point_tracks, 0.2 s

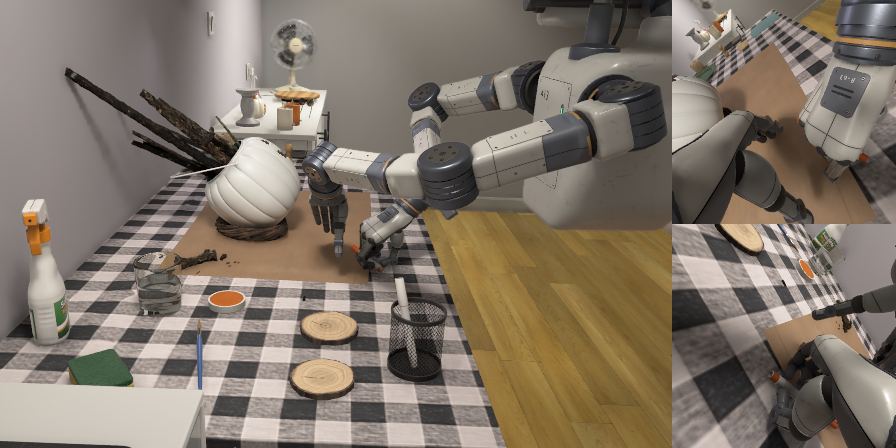R 84 95 1259, -12 89 44, -90 8 -42, 4, tips 18 33 105, 18 61 106, 6 43 69, -10 40 61, -21 40 55. L 6 32 1238, 6 92 38, -2 38 -93, 96, tips 15 12 123, 21 -106 124, 4 -106 125, -12 -107 121, -28 -104 102. Camera 507, 3 -94 -33
0: (384.4, 216.9, 1.206)
1: (380.3, 267.5, 1.264)
2: (370.1, 268.8, 1.254)
3: (0.018, 0.033, 0.105)
4: (0.018, 0.061, 0.106)
5: (0.006, 0.043, 0.069)
6: (-0.010, 0.040, 0.061)
7: (-0.021, 0.040, 0.055)
10: (334.4, 183.0, 1.192)
11: (337.6, 250.1, 1.184)
12: (338.3, 227.5, 1.291)
13: (0.015, 0.012, 0.123)
14: (0.021, -0.106, 0.124)
15: (0.004, -0.106, 0.125)
16: (-0.012, -0.107, 0.121)
17: (-0.028, -0.104, 0.102)

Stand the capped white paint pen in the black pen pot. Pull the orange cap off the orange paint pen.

0: (384.3, 216.7, 1.206)
1: (380.2, 267.3, 1.264)
2: (369.9, 268.6, 1.253)
3: (0.018, 0.034, 0.106)
4: (0.018, 0.059, 0.108)
5: (0.006, 0.043, 0.074)
6: (-0.010, 0.040, 0.066)
7: (-0.021, 0.039, 0.059)
10: (334.4, 183.2, 1.192)
11: (337.5, 250.4, 1.184)
12: (338.4, 227.6, 1.291)
13: (0.015, 0.012, 0.122)
16: (-0.012, -0.106, 0.122)
17: (-0.028, -0.105, 0.102)
